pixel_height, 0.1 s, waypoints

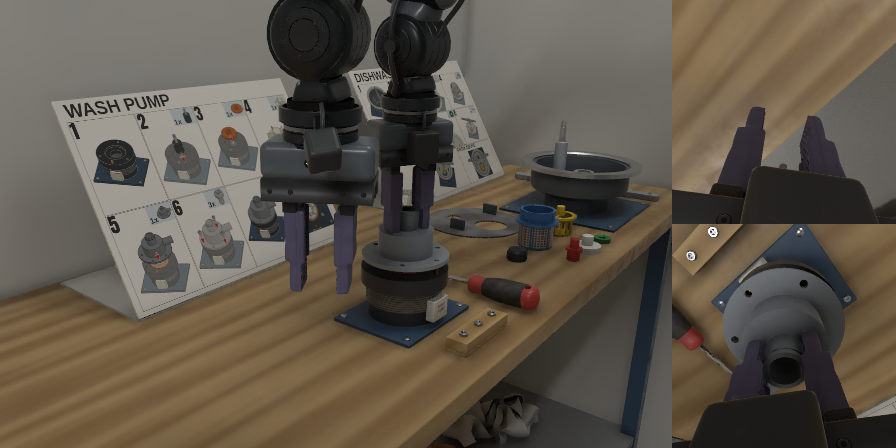R 88 243 773, 0 100 0, -93 0 -36, 29. L -13 224 544, 0 100 0, 99 0 -15, 30. Base. Camera 374, 0 31 95, 100 0 0

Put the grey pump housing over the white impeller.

R405224123500499500471 L320273151500499500500 B501500500
